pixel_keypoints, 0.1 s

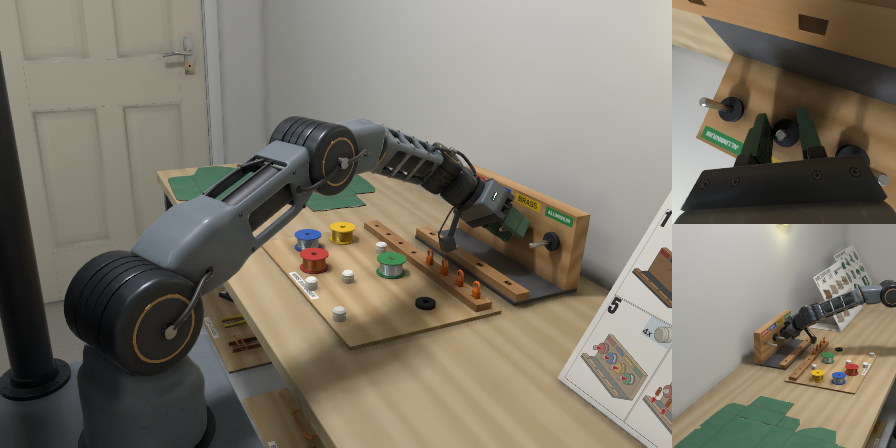R 329 9 1155, 79 58 21, -37 17 92, 32. Base. Camera 1314, 2 -93 -37

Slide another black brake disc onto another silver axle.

R627449500687501494664510506 B500500500
